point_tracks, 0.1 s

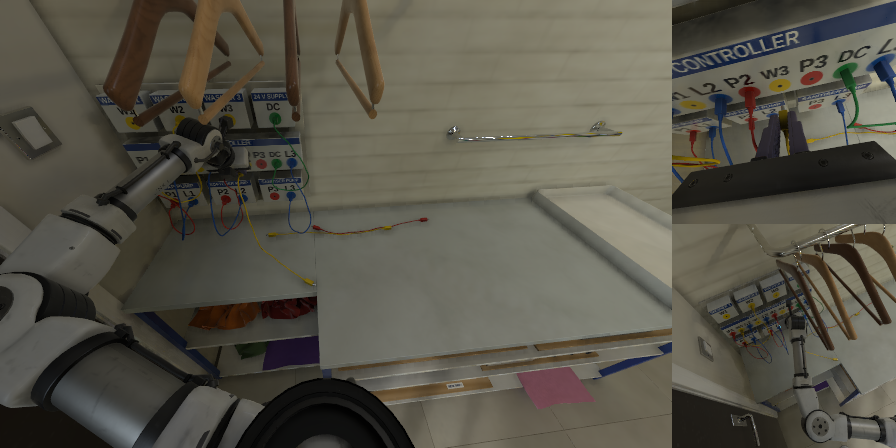R -292 -162 680, -6 6 100, 99 -8 7, 12. Base. Camera 608, 0 -74 -67
0: (221.5, 155.6, 0.561)
1: (233.5, 170.0, 0.679)
2: (244.3, 169.3, 0.681)
base: (0.000, 0.000, 0.000)

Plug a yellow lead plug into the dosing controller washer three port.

0: (224.1, 153.5, 0.573)
1: (236.1, 167.7, 0.692)
2: (245.2, 167.2, 0.694)
